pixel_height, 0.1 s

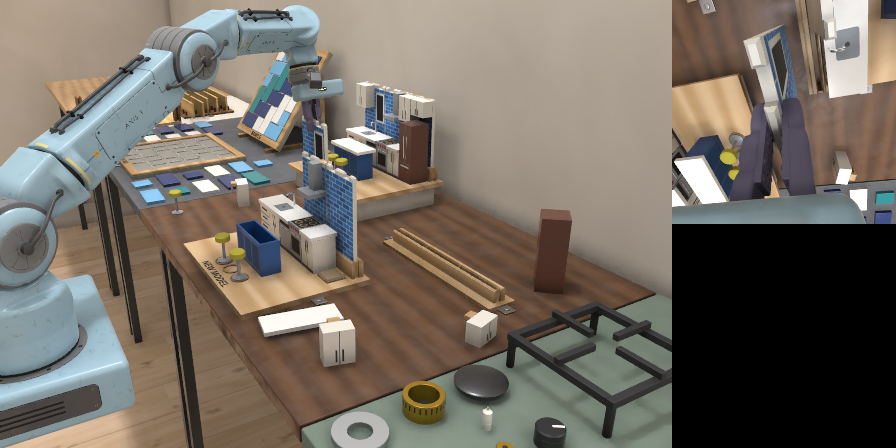R -56 316 1314, 13 97 -22, -88 1 -48, 8. Base. Camera 568, -1 38 92, 100 2 0

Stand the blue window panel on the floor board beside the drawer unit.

R297122254500500501498 B500500500
